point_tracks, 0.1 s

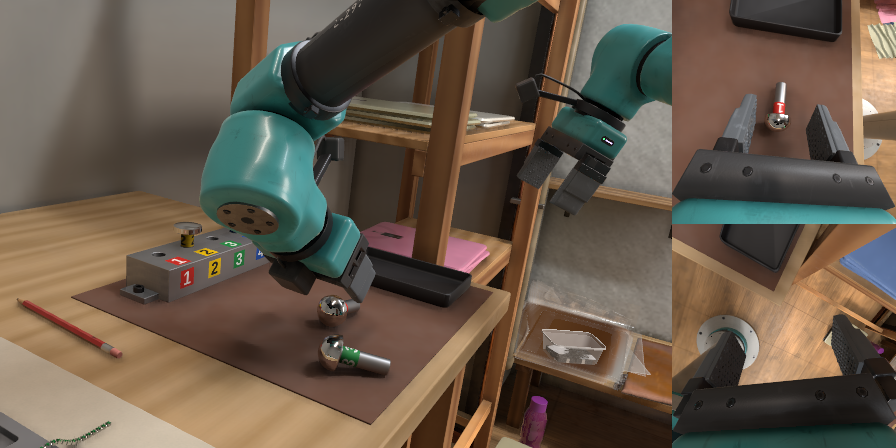R 288 -49 780, -48 83 29, -12 -38 92, 94. L 0 54 626, 34 49 81, 84 24 -49, 56. Camera 281, 11 -96 -26
0: (602.1, 108.3, 0.745)
1: (568.4, 201.5, 0.728)
2: (529.9, 173.9, 0.832)
10: (290.3, 218.8, 0.529)
11: (364.6, 282.9, 0.607)
12: (306.4, 263.5, 0.645)

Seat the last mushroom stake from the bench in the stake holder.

0: (601.9, 108.4, 0.745)
1: (568.2, 201.6, 0.728)
2: (529.7, 174.0, 0.832)
10: (289.8, 237.4, 0.539)
11: (362.3, 298.6, 0.617)
12: (304.8, 279.0, 0.654)
